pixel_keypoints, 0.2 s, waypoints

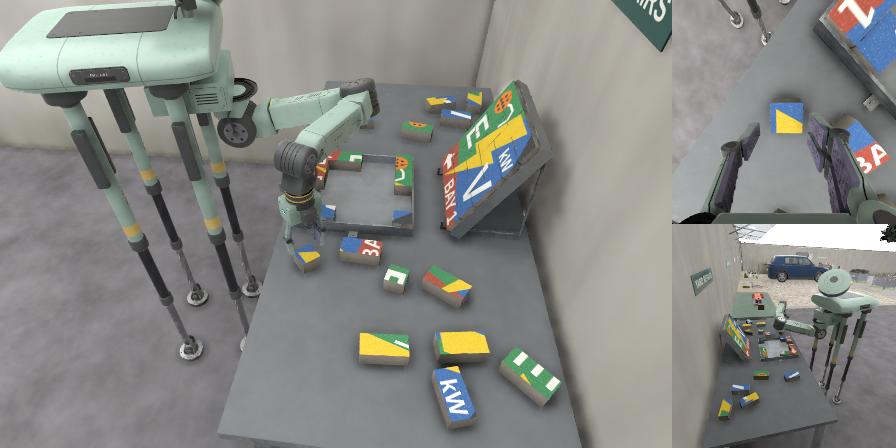R -77 43 1049, 2 71 70, 84 -40 38, 61. Base. Camera 858, -2 -71 -71

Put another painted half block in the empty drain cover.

R465474509
